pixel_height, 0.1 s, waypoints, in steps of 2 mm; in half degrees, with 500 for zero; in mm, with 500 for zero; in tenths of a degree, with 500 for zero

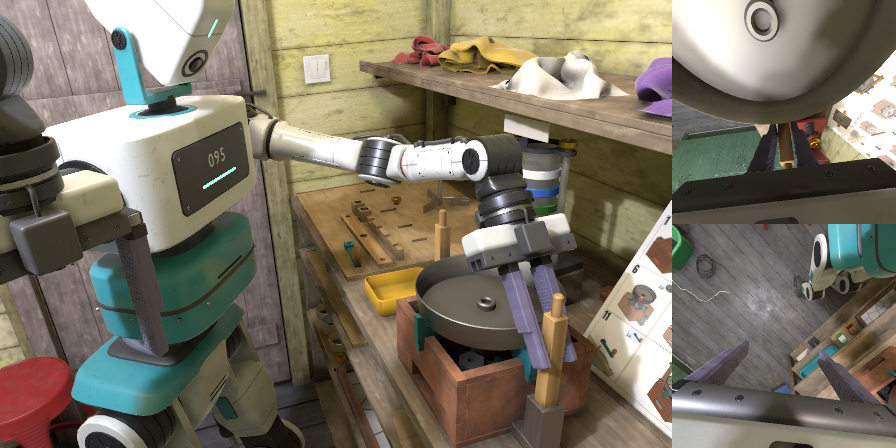R -232 266 317, 0 100 0, 61 0 79, 128. L 235 399 478, 16 81 -57, 96 0 27, 25. Base. Camera 1403, -3 40 92, 100 7 0

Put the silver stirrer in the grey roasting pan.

R081383569 L557310534501501501500 B500500500
